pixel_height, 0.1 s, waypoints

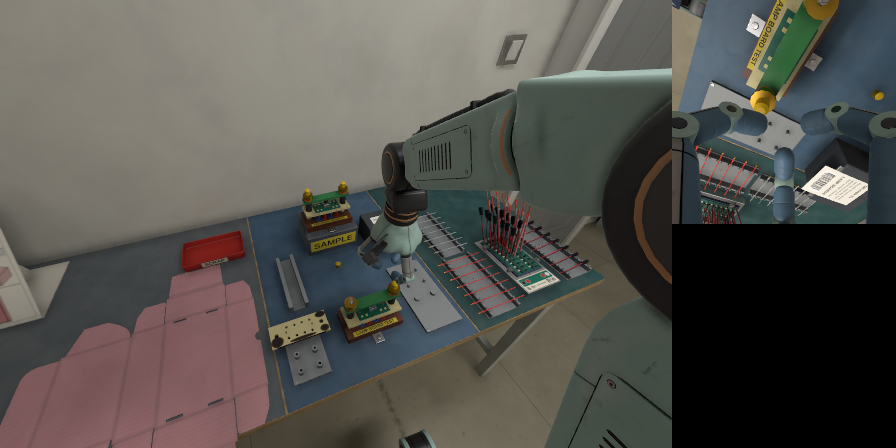R 114 460 372, 0 100 1, -36 -1 93, 31, tips 0 -23 133, 20 12 133, -20 12 133. Base. Camera 611, 0 66 75, 100 0 0

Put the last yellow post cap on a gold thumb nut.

R366250150500501500501t500500500i500500500m500500499 B500500500
